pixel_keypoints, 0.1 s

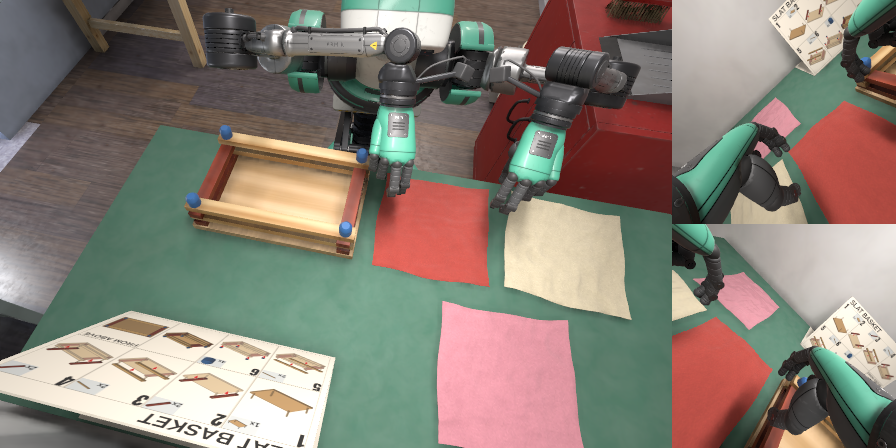R 112 -93 672, -2 47 88, -4 88 -47, 48, tips 15 15 124, 24 78 125, 6 79 125, -9 40 66, -21 39 60. L 310 -62 655, -1 48 88, 34 -82 45, 47, tips 15 -16 124, 24 -78 125, 6 -78 125, -10 -41 66, -22 -39 60. Base. Camera 1511, 1 -48 -88

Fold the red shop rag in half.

R567360500555405500557448500t500499500i500500500m500500500r500500500l500500500 L694385499665430497660468501t500500500i500501500m500501500r500500499l500500500 B501517500
